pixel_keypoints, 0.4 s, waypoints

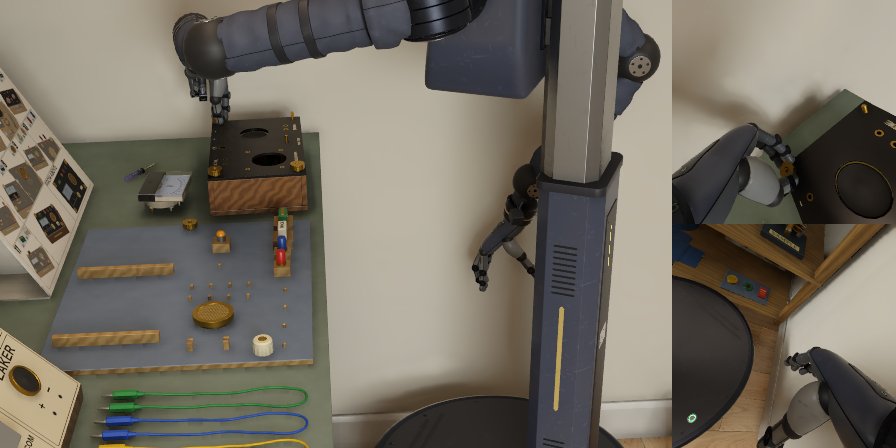R 357 115 2305, 35 89 31, -88 19 44, 96, tips 15 -12 123, 21 106 124, 4 106 125, -13 107 122, -28 104 102. L -226 -207 2154, 4 90 44, -3 44 -90, 14, tips 19 -32 124, 25 -61 125, 6 -62 125, -10 -43 56, -22 -41 51. Base. Camera 1658, -4 -90 -44

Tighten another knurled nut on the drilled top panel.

R653505500t500500500i500500500r500500500 L377249500381341503383336497t495471487i496517493m500511496r500500500l500500500 B500500500
